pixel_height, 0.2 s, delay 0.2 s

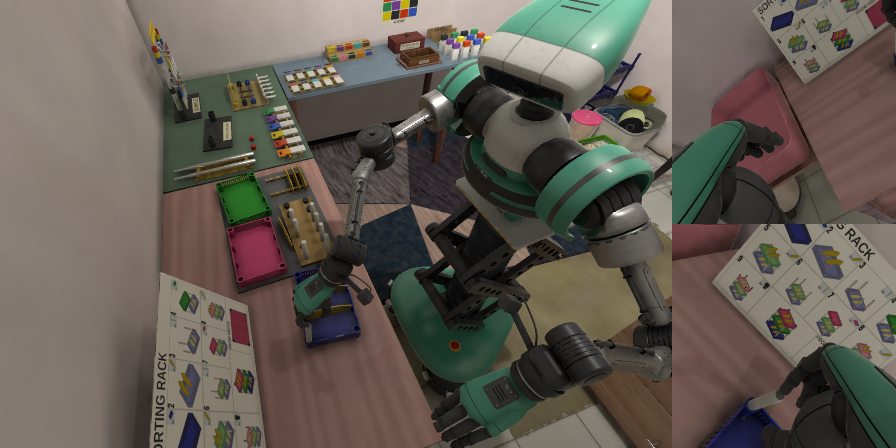R -84 782 368, -2 100 -1, -88 -2 -48, 21, tips 15 22 124, 15 72 125, 6 43 74, -10 40 66, -22 40 58. L 204 670 148, 0 100 1, 94 0 34, 96, tips 15 12 123, 21 -106 124, 4 -106 125, -13 -107 122, -28 -104 102. Base. Camera 907, -3 76 65, 100 4 0

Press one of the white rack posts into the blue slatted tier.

R316321100501500498499t500500500i501499500m500500500r500500500l501499501 L465406236500500500500 B500500500
